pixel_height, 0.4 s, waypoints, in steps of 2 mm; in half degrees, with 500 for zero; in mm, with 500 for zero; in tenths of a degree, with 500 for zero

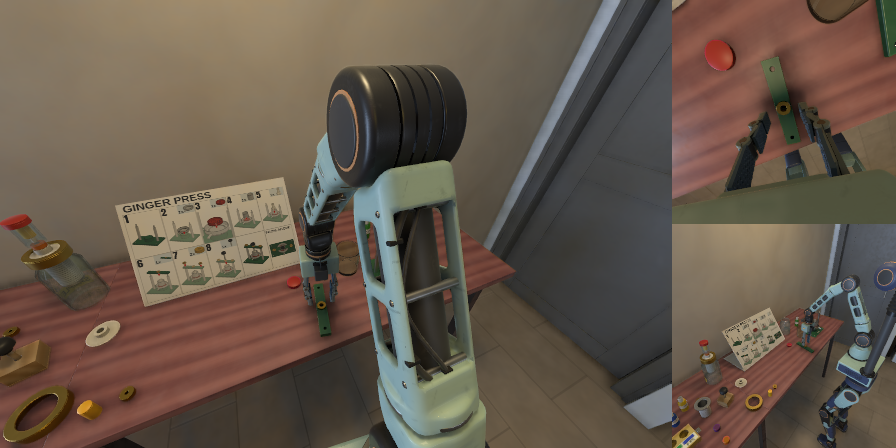R -44 595 439, 0 100 0, 98 0 18, 52. Base. Camera 1574, 0 60 80, 100 0 0

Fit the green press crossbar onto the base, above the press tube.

R321303469 B500500500
